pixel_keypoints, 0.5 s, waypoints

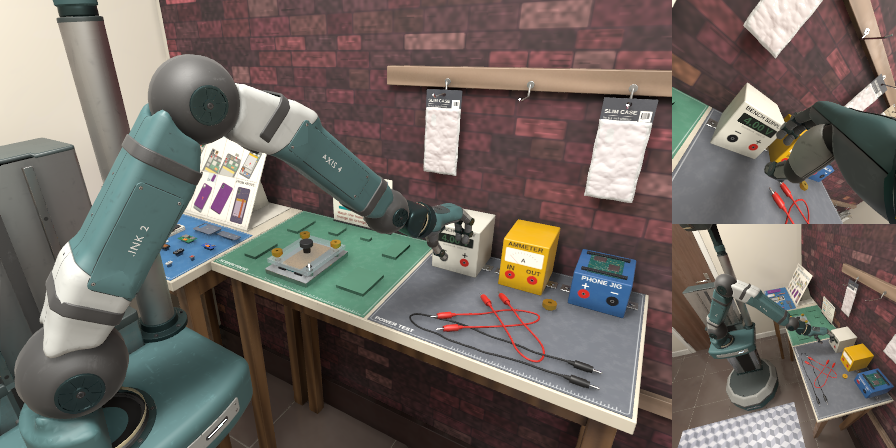R 238 44 897, 39 69 61, 73 -63 25, 39, tips 15 20 124, 24 74 125, 6 74 126. Base. Camera 533, -4 -91 -42

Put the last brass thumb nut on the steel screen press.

R715497390685575412720566396t500500500i500500500m500500500 B500500500
